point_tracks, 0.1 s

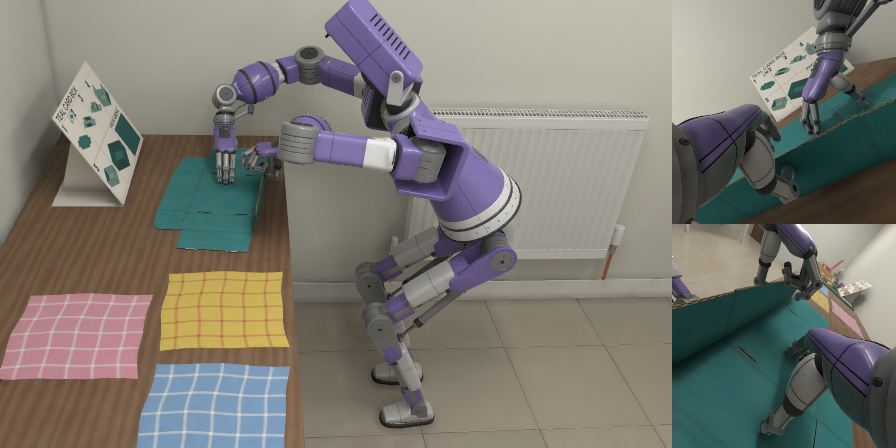R -322 -159 2144, -8 86 51, 14 51 -85, 96, tips 16 -12 122, 21 106 124, 4 106 125, -13 107 122. L -228 -141 2030, -47 77 44, 88 35 32, 28, tips 17 -17 106, 16 -76 107, 6 -44 74, -10 -40 66. Base. Camera 1051, 6 -84 -54
0: (228.5, 133.5, 2.084)
1: (228.0, 161.7, 2.194)
2: (228.4, 179.1, 2.095)
3: (0.016, -0.012, 0.122)
4: (0.021, 0.106, 0.124)
5: (0.004, 0.106, 0.125)
6: (-0.013, 0.107, 0.122)
10: (273.0, 139.0, 1.978)
11: (262.6, 176.6, 2.038)
12: (247.3, 170.4, 2.023)
13: (0.017, -0.017, 0.106)
14: (0.016, -0.076, 0.107)
15: (0.006, -0.044, 0.074)
16: (-0.010, -0.040, 0.066)
base: (0.000, 0.000, 0.000)

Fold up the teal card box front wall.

0: (229.0, 137.0, 2.091)
1: (228.9, 165.4, 2.198)
2: (229.5, 181.8, 2.106)
3: (0.018, -0.008, 0.123)
5: (0.005, 0.102, 0.126)
10: (273.8, 139.3, 1.979)
11: (263.4, 176.9, 2.039)
12: (248.1, 170.7, 2.024)
13: (0.016, -0.017, 0.106)
15: (0.006, -0.044, 0.073)
16: (-0.010, -0.040, 0.065)
